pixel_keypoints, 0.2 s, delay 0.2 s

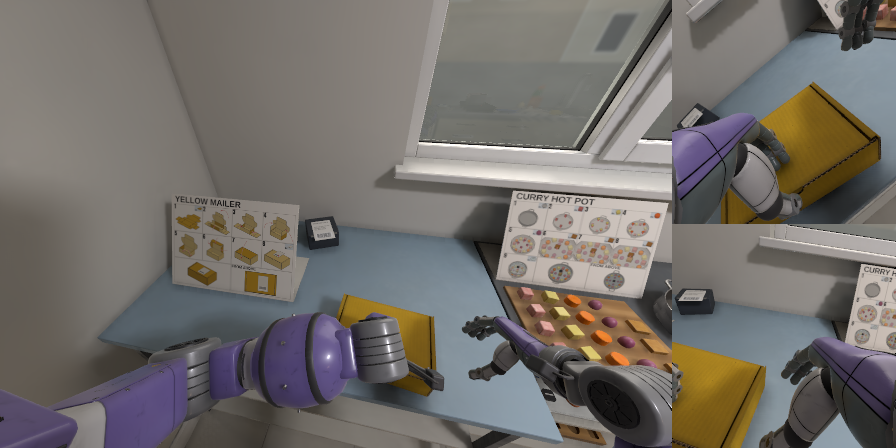R 273 253 448, -40 65 65, 35 -55 76, 73, tips 15 3 124, 21 91 126, 4 91 125, -12 92 122. L 97 284 486, -3 85 52, -30 49 -82, 39, tips 15 -20 124, 21 -75 125, 4 -73 125, -12 -75 122. Base. Camera 1396, 0 -80 -60

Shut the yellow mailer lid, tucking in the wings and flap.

R692656501638726495632653505t500500500i500500500m500500500r500500500 L554629459542708455547664470t500500500i499501500m500499501 B500500500
